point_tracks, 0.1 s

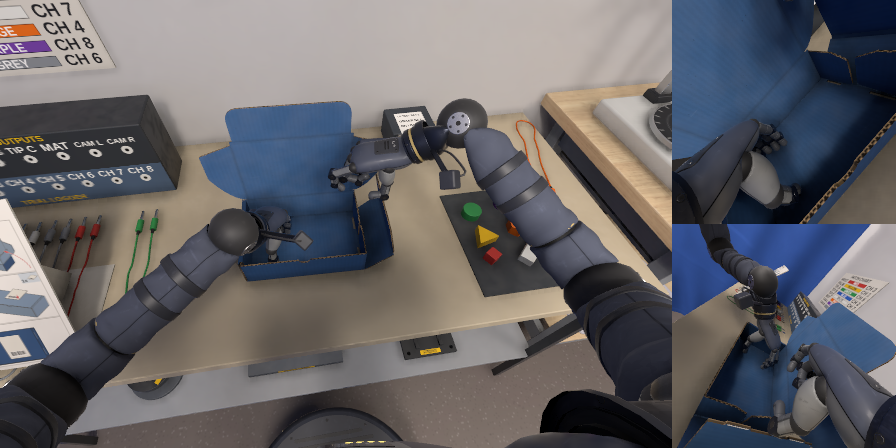R 37 -56 624, -28 55 79, -96 -21 -19, 29, tips 16 17 107, 16 78 107, 6 43 74, -10 40 66, -21 39 60. L -121 44 710, 1 58 81, -16 80 -57, 60, tips 14 -11 124, 21 -85 126, 4 -86 125, -13 -87 122, -28 -89 109. Camera 616, 0 -59 -81
0: (378.1, 147.9, 0.529)
1: (366.2, 196.7, 0.628)
2: (342.0, 190.8, 0.619)
3: (0.016, 0.017, 0.107)
4: (0.016, 0.078, 0.107)
5: (0.006, 0.043, 0.074)
6: (-0.010, 0.040, 0.066)
7: (-0.021, 0.039, 0.060)
10: (270.0, 209.3, 0.612)
11: (274.3, 259.2, 0.687)
12: (283.9, 228.4, 0.733)
13: (0.014, -0.011, 0.124)
14: (0.021, -0.085, 0.126)
15: (0.004, -0.086, 0.125)
16: (-0.013, -0.087, 0.122)
17: (-0.028, -0.089, 0.109)

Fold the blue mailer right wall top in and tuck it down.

0: (392.8, 140.2, 0.523)
1: (377.4, 190.7, 0.622)
2: (353.3, 184.4, 0.612)
4: (0.016, 0.077, 0.107)
5: (0.006, 0.044, 0.074)
7: (-0.021, 0.040, 0.060)
10: (270.3, 213.9, 0.621)
11: (274.0, 263.6, 0.694)
12: (283.8, 232.0, 0.742)
13: (0.015, -0.009, 0.125)
15: (0.004, -0.086, 0.126)
16: (-0.013, -0.086, 0.121)
